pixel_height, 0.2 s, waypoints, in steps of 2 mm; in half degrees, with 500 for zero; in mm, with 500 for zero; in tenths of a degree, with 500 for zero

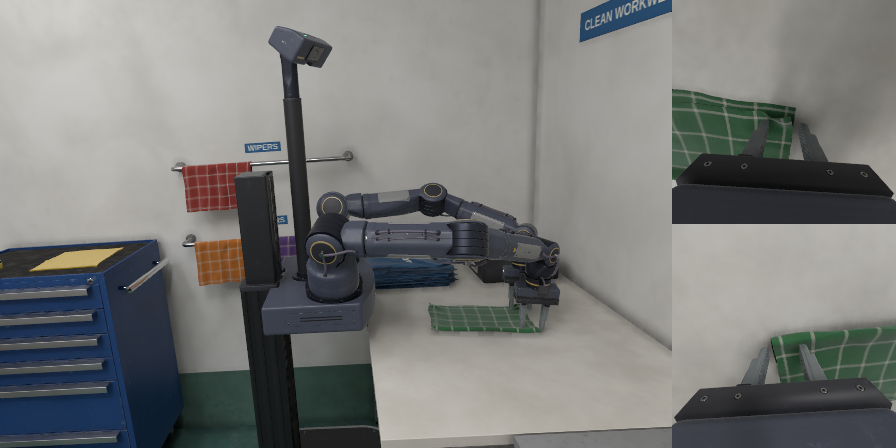R 524 598 1189, -5 99 10, -98 -7 17, 42. L 544 598 1322, -7 99 -8, 98 6 -17, 43. Base. Camera 1420, -1 22 98, 100 7 0

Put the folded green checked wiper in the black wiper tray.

R531323410 L519304410 B500500500
